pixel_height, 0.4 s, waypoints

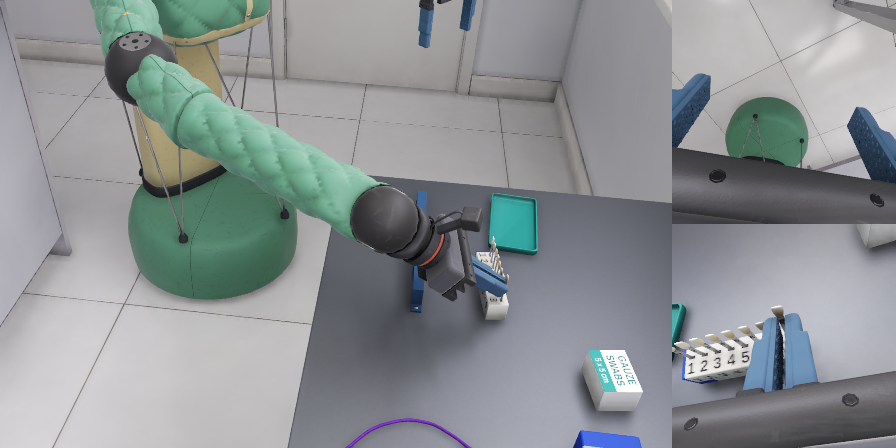R 250 691 732, 82 58 4, 0 7 -100, 5. L 223 543 1267, 0 100 0, -73 0 -68, 110. Camera 755, 2 62 78, 100 -3 0

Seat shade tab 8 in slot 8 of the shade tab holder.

R496284065500500500502 L445031213
